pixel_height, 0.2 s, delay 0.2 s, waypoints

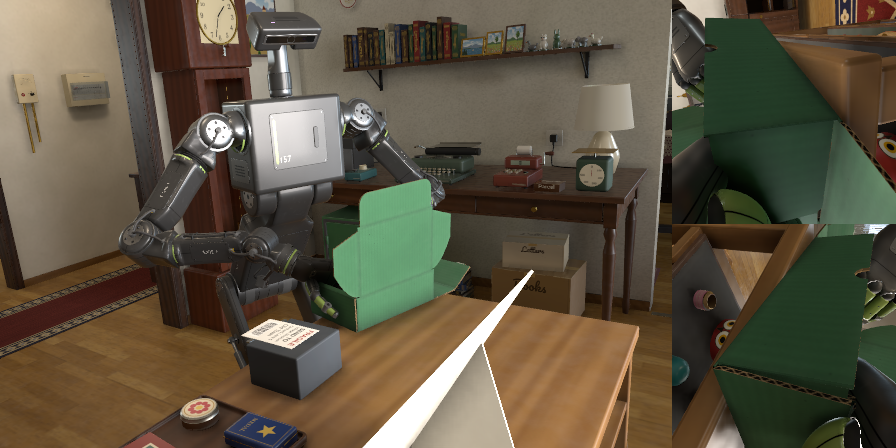R -20 459 1071, 44 60 -67, 81 5 58, 19, tips 14 25 123, 20 61 124, 4 59 124, -12 55 121, -27 59 109. L 149 456 1202, 51 56 -66, 79 1 62, 0, tips 14 -39 124, 21 -51 126, 4 -51 123, -13 -51 122, -28 -48 109. Base. Camera 490, -2 25 97, 100 7 0

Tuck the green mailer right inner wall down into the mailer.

R340319010496502500481t505535487i500485494m500492496r501497499l499500500 L414284023500500499500t506464481i497522489m500507496r501505498l501501500 B500500500
